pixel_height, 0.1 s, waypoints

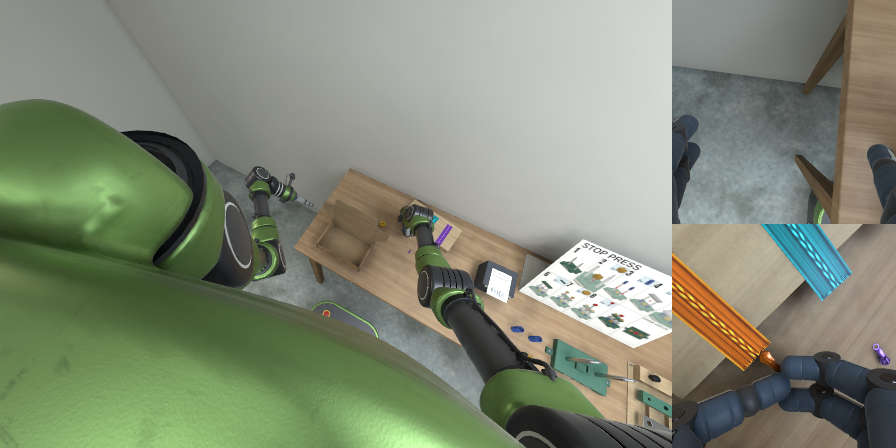R 323 955 428, 14 98 -11, 18 -14 -97, 0, tips 0 -4 128, 12 7 131, -12 2 129. L -181 875 557, 20 91 37, 88 0 -47, 126, tips 0 75 145, 12 -74 147, -12 -74 146. Base. Camera 981, 0 90 44, 100 0 0

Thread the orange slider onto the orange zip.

R405229027500500500500t500507495i500491495m500496498 L296197106500499501500t500500500i500500500m500500500 B500500500
